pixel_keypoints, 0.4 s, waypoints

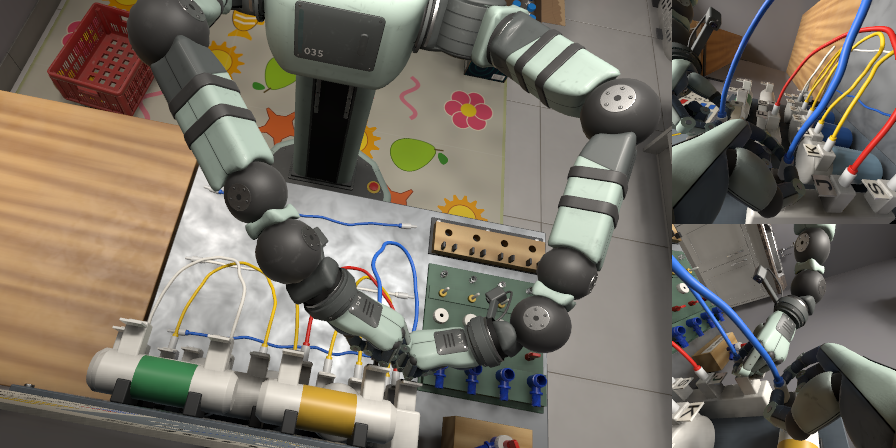R 53 169 618, 5 77 64, 97 13 -23, 2, tips 15 29 90, 16 49 92, 6 38 53, -8 36 46. L 100 212 693, -37 68 63, 93 26 27, 3, tips 16 -28 90, 15 -48 91, 5 -38 52, -8 -37 46. Base. Camera 956, 10 -39 -91

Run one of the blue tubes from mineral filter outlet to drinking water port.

R540602499533693499545697500t501514493i503485490m500500501r500500500 L611656496574725496563722497t502483492i504517489m500500500r500500500
